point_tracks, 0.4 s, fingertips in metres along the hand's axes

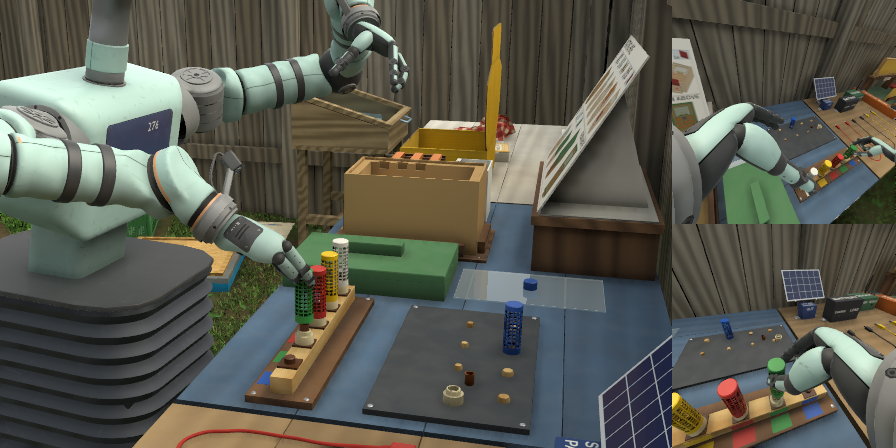R -44 66 1088, 54 58 60, 60 24 -77, 9, tips 13 24 105, 13 55 105, 5 37 55. L 44 -226 1331, -37 80 -48, -92 -23 32, 81, tips 13 10 103, 18 -89 104, 3 -89 105. Base. Camera 1351, 0 -96 -29
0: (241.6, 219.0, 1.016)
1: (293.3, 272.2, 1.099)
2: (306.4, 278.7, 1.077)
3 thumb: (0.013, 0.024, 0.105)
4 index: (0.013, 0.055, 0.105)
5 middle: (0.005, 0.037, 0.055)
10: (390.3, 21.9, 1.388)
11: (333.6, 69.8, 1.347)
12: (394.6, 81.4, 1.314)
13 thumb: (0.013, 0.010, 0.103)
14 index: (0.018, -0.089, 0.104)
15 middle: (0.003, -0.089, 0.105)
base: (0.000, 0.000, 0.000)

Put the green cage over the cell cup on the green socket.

0: (242.5, 220.5, 1.017)
1: (296.1, 274.5, 1.097)
2: (305.2, 279.0, 1.081)
3 thumb: (0.013, 0.031, 0.103)
4 index: (0.014, 0.048, 0.104)
10: (390.3, 22.0, 1.388)
11: (333.7, 69.9, 1.347)
12: (394.7, 81.5, 1.314)
